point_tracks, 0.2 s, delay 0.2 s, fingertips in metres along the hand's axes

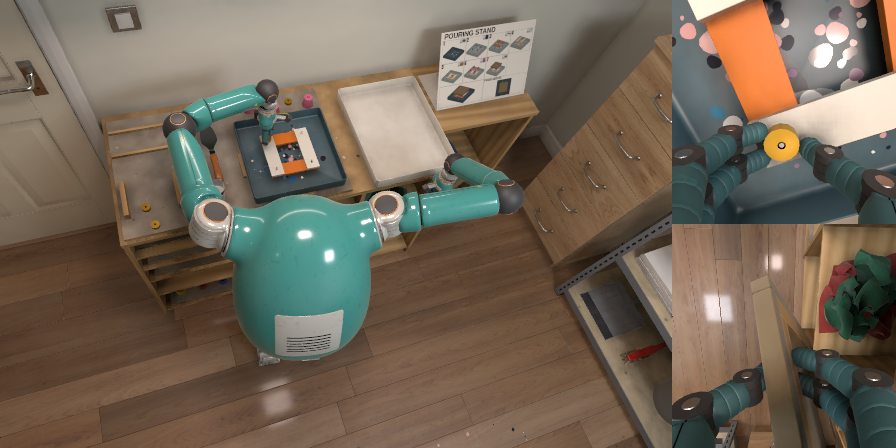R 360 -90 1785, -13 45 88, -38 -85 37, 9, tips 0 -13 144, 12 13 146, -12 12 146. L -245 -307 1712, -13 46 88, -8 88 -47, 23, tips 0 20 145, 12 -21 146, -12 -18 146. Base. Camera 1476, 13 -45 -88
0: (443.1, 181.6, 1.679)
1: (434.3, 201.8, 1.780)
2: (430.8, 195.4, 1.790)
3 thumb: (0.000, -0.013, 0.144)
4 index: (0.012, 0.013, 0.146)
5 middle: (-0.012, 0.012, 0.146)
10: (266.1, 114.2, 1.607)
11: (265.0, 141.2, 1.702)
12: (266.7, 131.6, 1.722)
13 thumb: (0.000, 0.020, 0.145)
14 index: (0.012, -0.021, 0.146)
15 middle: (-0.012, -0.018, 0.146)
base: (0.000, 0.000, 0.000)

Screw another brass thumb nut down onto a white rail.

0: (443.1, 181.5, 1.678)
1: (433.8, 200.8, 1.781)
2: (431.4, 196.2, 1.788)
3 thumb: (0.000, 0.006, 0.135)
4 index: (0.012, -0.004, 0.138)
5 middle: (-0.012, -0.001, 0.140)
10: (266.1, 114.3, 1.607)
11: (264.8, 142.5, 1.700)
12: (267.0, 130.5, 1.725)
13 thumb: (0.000, 0.025, 0.145)
14 index: (0.012, -0.025, 0.146)
15 middle: (-0.012, -0.024, 0.146)
